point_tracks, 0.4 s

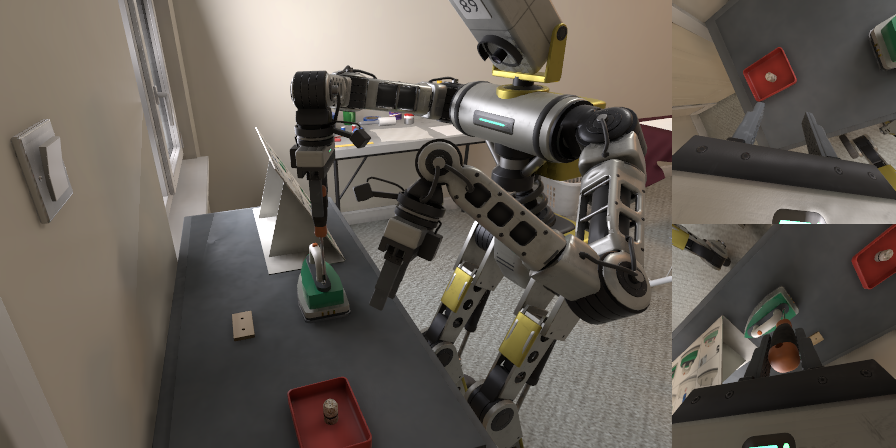R -30 -34 824, 5 90 43, -17 43 -89, 33. L 73 105 658, -33 92 24, 38 -10 92, 54. Base. Camera 574, -4 -90 -43
0: (314.9, 141.6, 0.773)
1: (321.9, 199.4, 0.848)
2: (316.2, 210.5, 0.801)
10: (413.6, 219.3, 0.629)
11: (390.3, 287.4, 0.692)
12: (376.6, 299.9, 0.624)
base: (0.000, 0.000, 0.000)

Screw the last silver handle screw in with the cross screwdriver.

0: (315.0, 145.1, 0.775)
1: (321.7, 205.8, 0.835)
2: (316.2, 209.8, 0.819)
10: (413.6, 219.3, 0.629)
11: (390.3, 287.4, 0.692)
12: (376.7, 299.8, 0.624)
